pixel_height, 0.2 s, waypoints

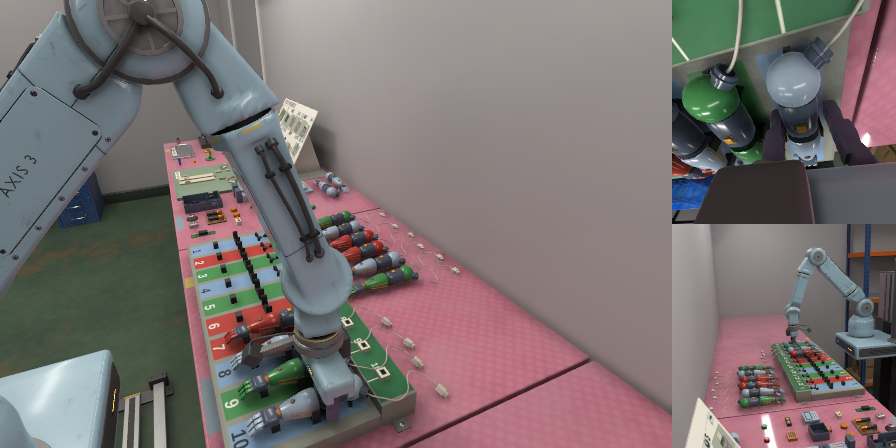R -37 472 413, 0 100 -2, 39 -2 -92, 41. Base. Camera 492, -1 44 90, 100 3 0

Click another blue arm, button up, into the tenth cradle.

R319385023500500500500 B500500500
